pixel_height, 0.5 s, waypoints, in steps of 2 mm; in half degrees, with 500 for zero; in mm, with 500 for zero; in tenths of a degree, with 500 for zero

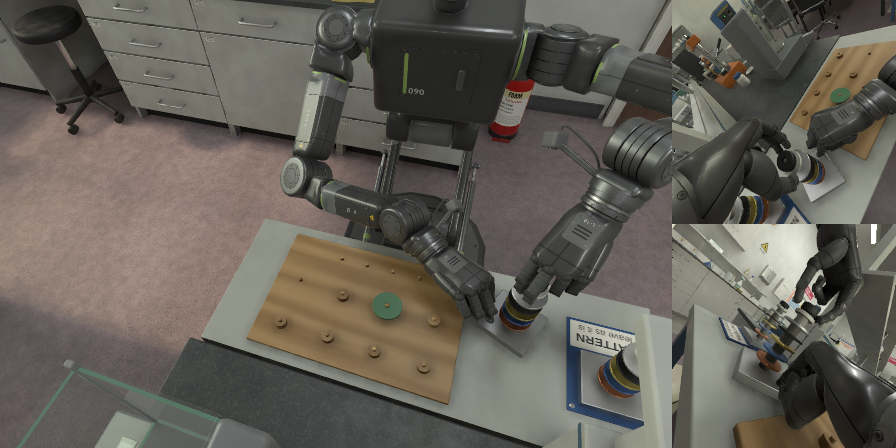R 229 691 328, 38 77 -51, 47 -63 -62, 0, tips 21 44 80, 17 51 125, 6 43 74, -10 40 66, -22 39 60. L 275 562 325, 1 100 0, 73 0 68, 38, tips 15 -20 124, 24 -74 126, 6 -73 126, -10 -40 63, -22 -40 56. Base. Camera 1513, -4 78 62, 100 5 0

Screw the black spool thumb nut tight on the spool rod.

R483320404503501502500t501500500i497500500m500500500r500500500l500500500 L537279476500378501493t500495501i500507500m500505500r500500503l501501504 B500501500
